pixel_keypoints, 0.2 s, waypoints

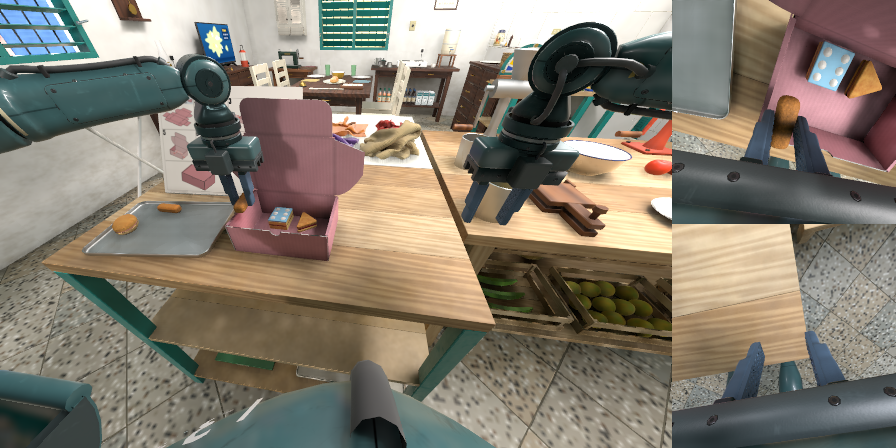R 250 -15 373, 0 76 65, 99 8 -10, 45. L -194 -53 465, 1 76 65, 100 2 -4, 22. Base. Camera 1190, 0 -77 -64

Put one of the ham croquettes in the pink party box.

R686379500 L396375508421463501405460506
